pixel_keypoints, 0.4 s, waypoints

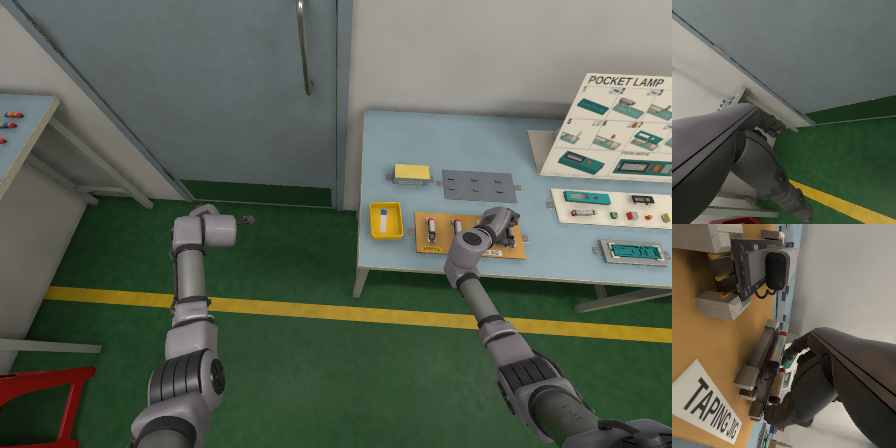R 496 15 857, 87 25 41, 13 -94 31, 39, tips 15 9 124, 24 84 126, 5 43 73, -11 40 65, -27 37 58. L -356 13 886, -20 44 88, 60 76 -24, 96, tips 15 12 123, 26 -105 124, 5 -106 125, -16 -106 122, -40 -102 103. Base. Camera 1644, 0 -42 -91

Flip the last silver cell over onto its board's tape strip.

R652486477673523497672490501t500500500i500500500m500500501r500500501l500500501 L373476499 B500500500
